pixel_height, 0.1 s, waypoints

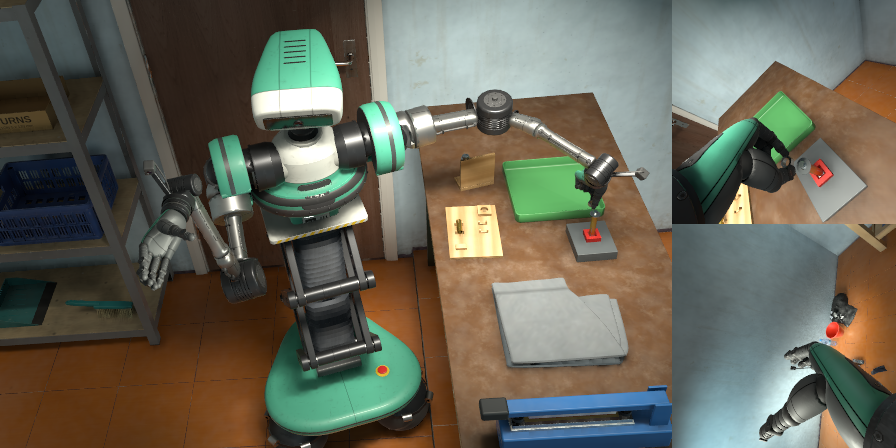R -427 1009 1064, 47 -17 -87, -78 39 -50, 96, tips 15 -12 123, 21 106 124, 4 106 125, -13 107 122, -28 104 102. L 562 1413 1591, 0 100 1, -15 1 -99, 5, tips 15 -33 124, 15 -63 126, 7 -45 62, -10 -43 56, -22 -42 51. Base. Camera 1574, -7 67 74, 100 10 0

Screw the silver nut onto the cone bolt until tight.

R167256565500499500500t500500500 L597205149498500498495t500490497i501510497m500500500r500501500l501501501 B500500500
